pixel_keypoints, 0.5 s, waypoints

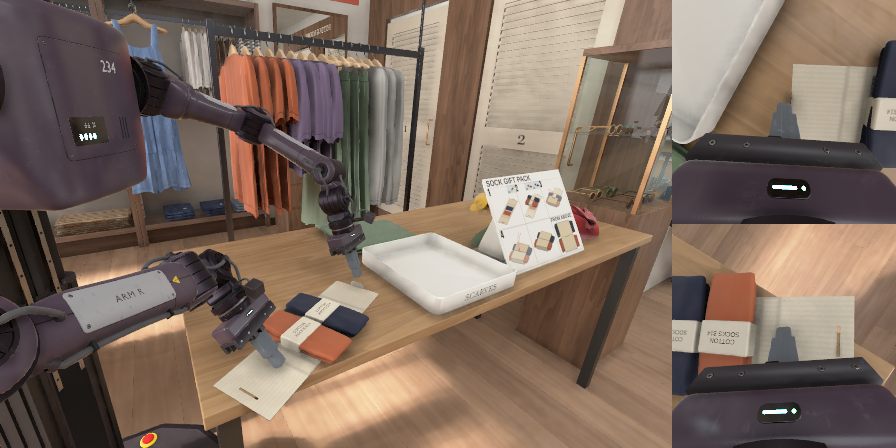R -112 255 608, 57 81 15, -38 42 -83, 0. L 57 132 887, 30 94 18, -54 32 -78, 0. Base. Camera 465, 2 -94 -34

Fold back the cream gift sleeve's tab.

R401628495443695500435710492 L505510497515574488520569495 B500500500
